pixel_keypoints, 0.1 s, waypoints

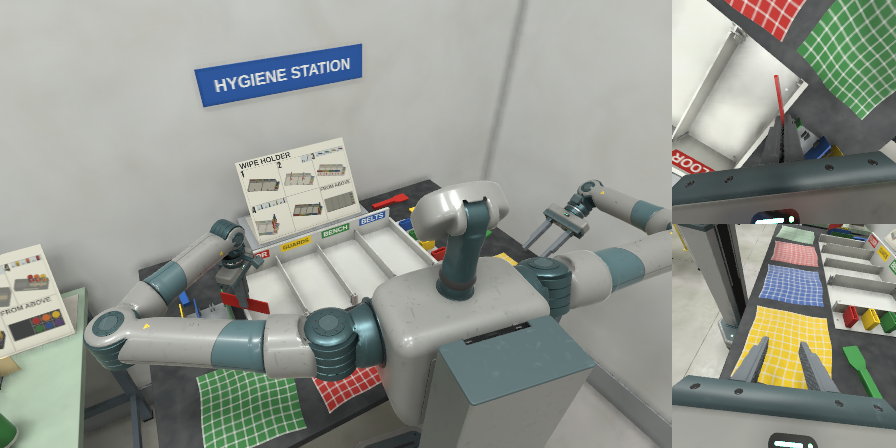R 654 92 1273, -67 73 13, -44 -53 73, 54. L -274 234 1158, 3 80 60, -30 58 -76, 3. Base. Camera 982, -4 -80 -60

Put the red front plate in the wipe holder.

R722500500705550500687531500 L416576492423621495423616490 B501500500
